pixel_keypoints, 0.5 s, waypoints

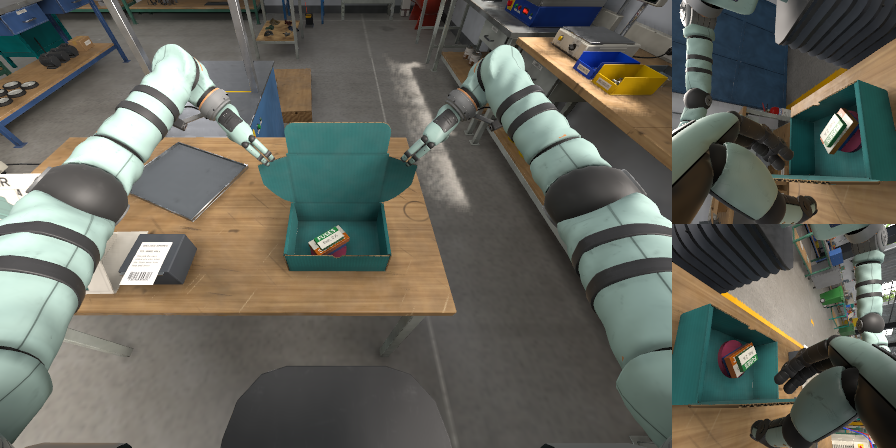R 179 -155 570, -35 37 86, -69 53 -50, 38, tips 13 14 105, 18 64 105, 4 65 105. L -171 -155 570, 34 37 86, -69 -53 50, 38, tips 13 -14 104, 17 -65 105, 4 -64 105. Base. Head 0 48. Camera 1406, 0 -60 -80

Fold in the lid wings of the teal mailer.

R600372569573419550560429558t500500500i500500500m499500500 L401370577427416559442428560t500500500i501500500m500500500 B500500500
